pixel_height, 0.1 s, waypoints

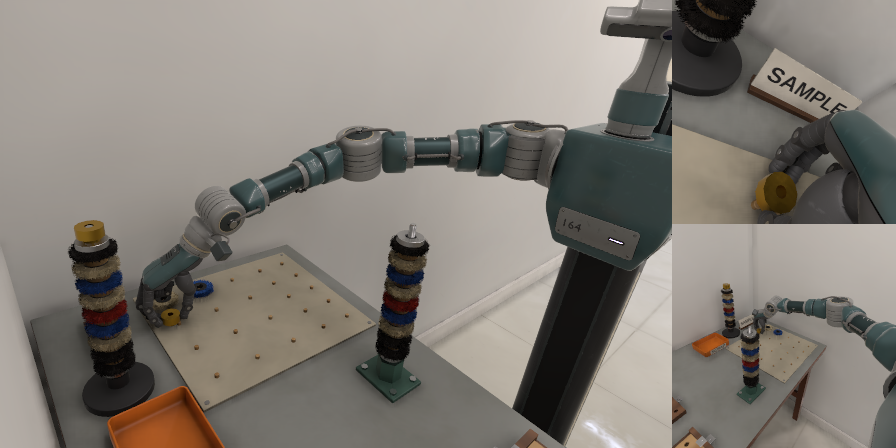R -273 517 650, 0 100 0, -91 0 -42, 29, tips 15 23 125, 24 67 126, 6 67 125, -10 40 66, -21 40 59. Base. Camera 535, 3 43 90, 100 -8 0

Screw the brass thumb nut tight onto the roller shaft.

R169314017500500500485t500506499i499496499m500498499r500500499l499500500 B500500500
